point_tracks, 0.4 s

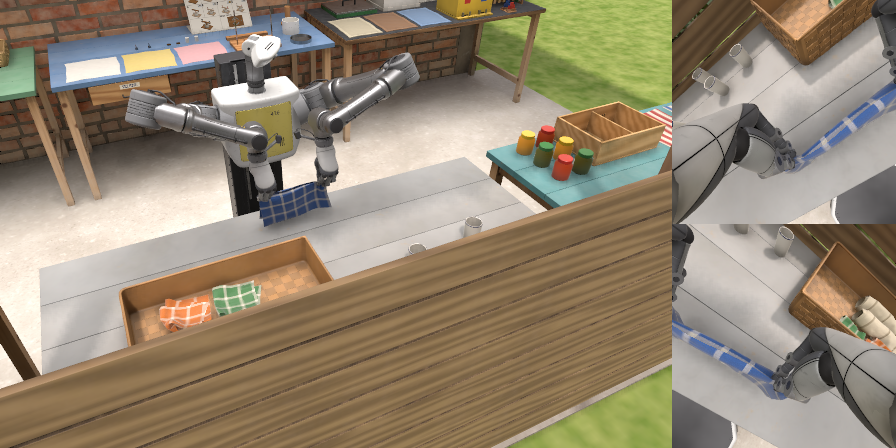R -241 -100 1805, -17 50 85, 38 83 -41, 0, tips 18 45 134, 26 54 136, 3 49 134, -11 50 131. L -55 -154 1875, -17 50 85, -39 -83 41, 0, tips 17 -43 135, 25 -54 136, 9 -55 137, -11 -51 131. Base. Camera 1188, 0 -78 -62
0: (267.4, 174.3, 1.703)
1: (264.4, 191.9, 1.809)
2: (266.3, 196.6, 1.801)
3: (0.018, 0.045, 0.134)
4: (0.026, 0.054, 0.136)
5: (0.003, 0.049, 0.134)
6: (-0.011, 0.050, 0.131)
10: (324.8, 160.2, 1.773)
11: (318.7, 178.0, 1.879)
12: (320.8, 182.4, 1.871)
13: (0.017, -0.043, 0.135)
14: (0.025, -0.054, 0.136)
15: (0.009, -0.055, 0.137)
16: (-0.011, -0.051, 0.131)
base: (0.000, 0.000, 0.000)

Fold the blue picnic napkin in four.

0: (270.5, 183.6, 1.699)
1: (267.3, 200.8, 1.805)
2: (269.2, 205.5, 1.797)
3: (0.022, 0.079, 0.116)
4: (0.019, 0.032, 0.125)
5: (0.005, 0.041, 0.130)
6: (-0.011, 0.051, 0.131)
10: (327.9, 169.0, 1.768)
11: (321.7, 186.5, 1.874)
12: (323.8, 190.9, 1.866)
13: (0.022, -0.080, 0.116)
14: (0.019, -0.032, 0.125)
15: (0.005, -0.041, 0.129)
